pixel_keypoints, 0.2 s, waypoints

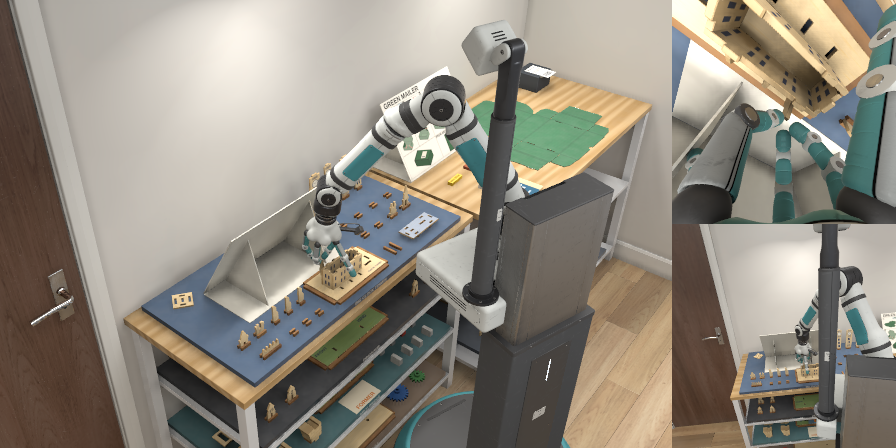R -46 96 2205, -11 74 67, -81 32 -49, 12, tips 0 -14 146, 112 -36 130, 8 11 146, -9 11 146, -105 -33 136. Base. Camera 1461, -1 -81 -58

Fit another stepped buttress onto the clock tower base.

R489502499490544500477549499t500500500i501499500m500500500r501500500l496498496
